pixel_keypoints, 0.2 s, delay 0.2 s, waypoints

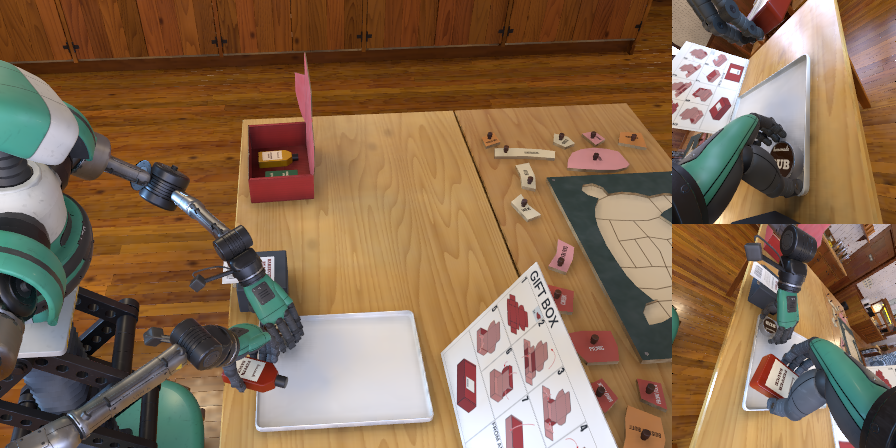R -156 264 1144, 17 78 61, 33 -63 71, 48, tips 16 12 124, 21 75 125, 4 75 125, -12 76 122, -27 71 109. L -132 233 1350, 14 67 73, -58 -54 61, 70, tips 15 -5 125, 21 -89 125, 4 -89 126, -12 -90 121, -27 -92 108. Base. Camera 1892, -1 -75 -66

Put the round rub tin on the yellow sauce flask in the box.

R396648501407732505420698496t500511499i500492499m500496499r500499500l500500500 L425612500428643498448679503t500496500i500507500m500508500r500508500l500510501 B500500500
